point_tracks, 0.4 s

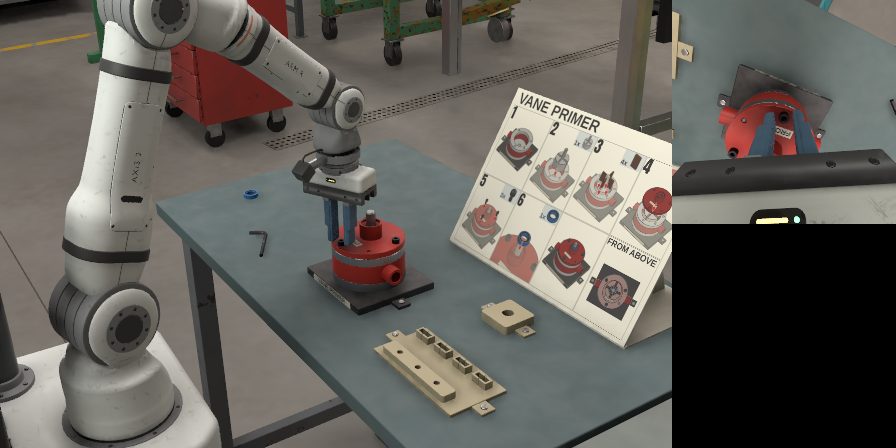R 9 18 1477, 4 89 44, -84 -21 50, 20. Camera 1632, -4 -89 -45
0: (337.7, 166.1, 1.423)
1: (350.9, 236.4, 1.467)
2: (330.1, 231.1, 1.487)

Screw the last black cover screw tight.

0: (337.6, 166.1, 1.424)
1: (352.3, 234.3, 1.473)
2: (328.6, 233.3, 1.480)
